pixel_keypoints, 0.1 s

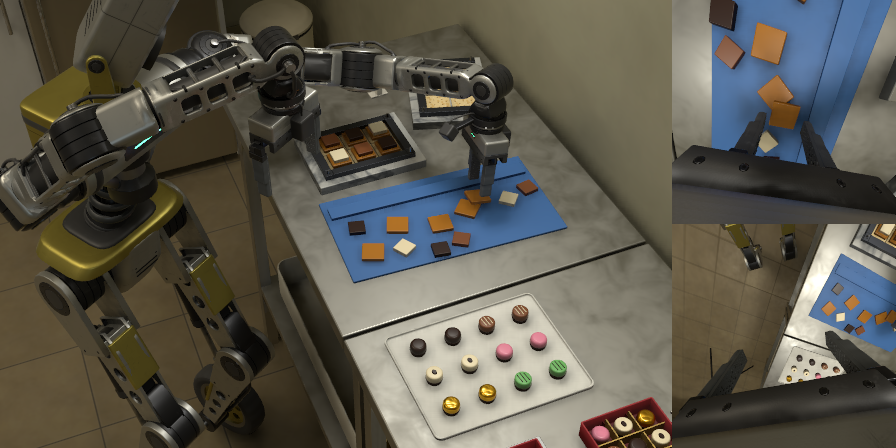R -72 -89 1569, 4 72 69, 59 -58 57, 110. L 272 -81 1922, -2 80 59, -26 -58 77, 49. Base. Camera 1329, -4 -72 -69

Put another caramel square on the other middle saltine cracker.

R447320500 L648355502635422501648451501 B500500500
